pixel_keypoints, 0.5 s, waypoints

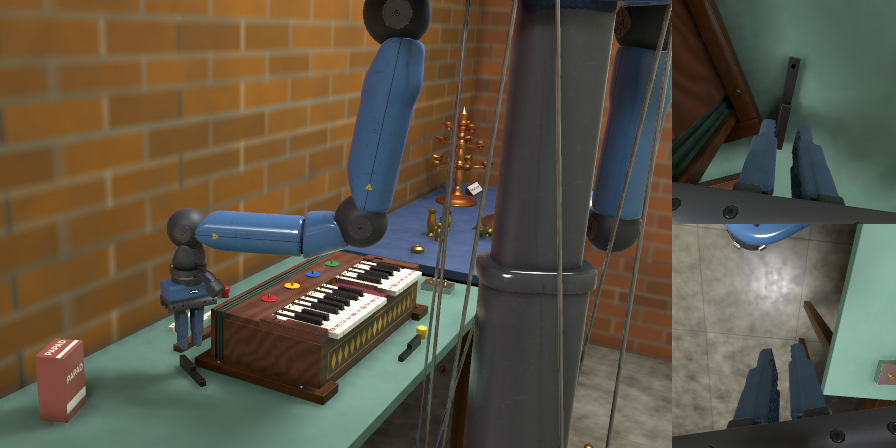R 441 55 1700, -4 96 27, -98 -9 19, 15. L -282 223 1421, -4 96 27, -83 12 -55, 18. Base. Camera 677, 4 -96 -27

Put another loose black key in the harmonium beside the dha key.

R695458500 L354612507345702507364696507 B500500500
